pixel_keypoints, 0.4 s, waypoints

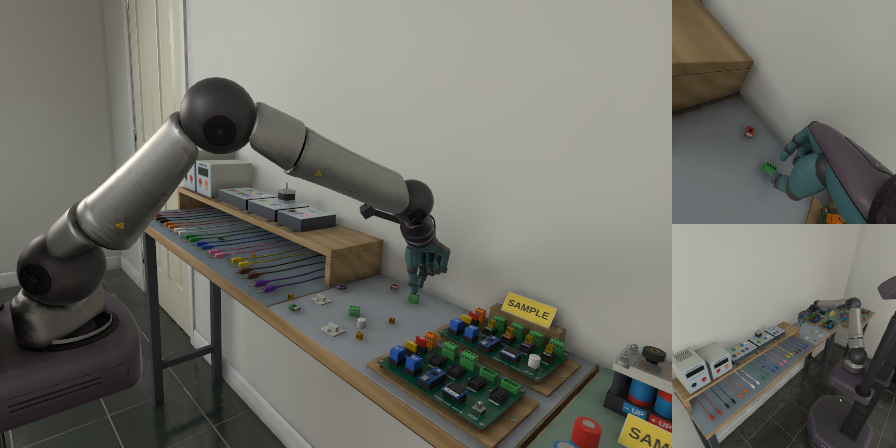R 175 130 875, -3 96 29, 54 -23 81, 9, tips 15 30 125, 15 64 125, 7 43 74, -10 40 66, -21 39 59. Base. Camera 375, 6 -97 -24

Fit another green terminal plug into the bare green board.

R582524509574607506580598512t500500500i500500500m499500500r500500499l500500500 B500500500
